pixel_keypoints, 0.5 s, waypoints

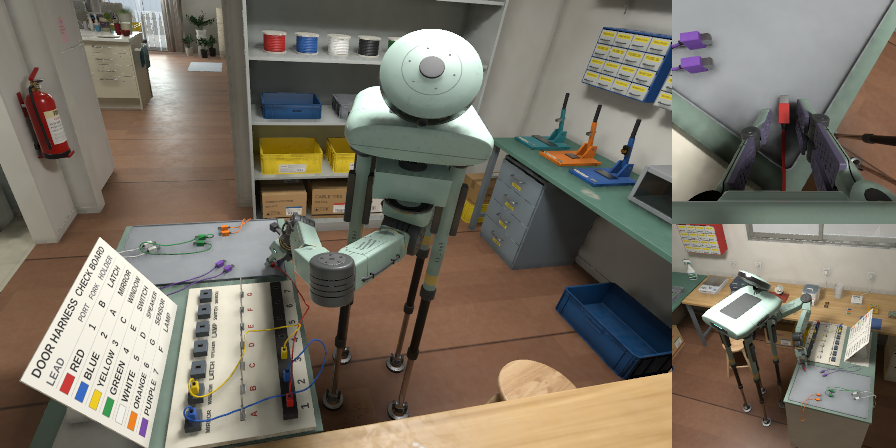R -215 127 1319, -45 48 76, 70 -34 63, 32. Base. Camera 861, 7 -84 -54

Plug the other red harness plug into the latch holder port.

R449531500435555508439552492 B500500500
